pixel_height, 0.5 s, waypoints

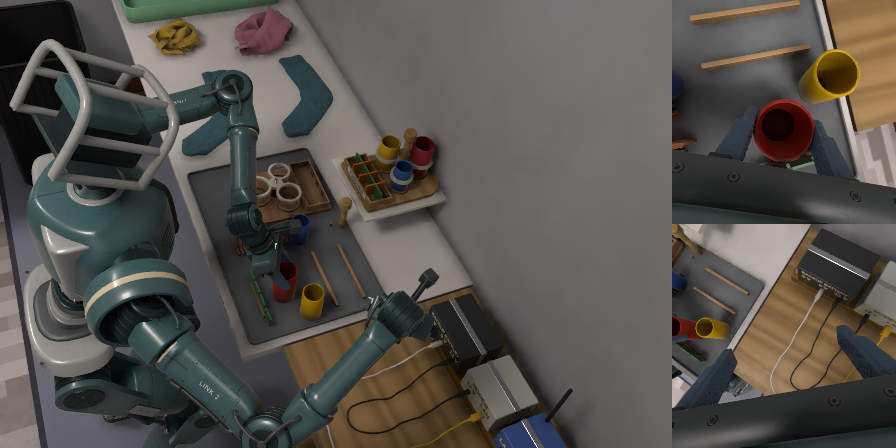R 249 1089 650, 19 86 47, 92 1 -40, 110. L 29 1277 868, 47 88 -2, -4 0 -100, 56. Base. Camera 1369, 9 78 62, 99 -11 0

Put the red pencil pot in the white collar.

L284262116500496500496 B500500500
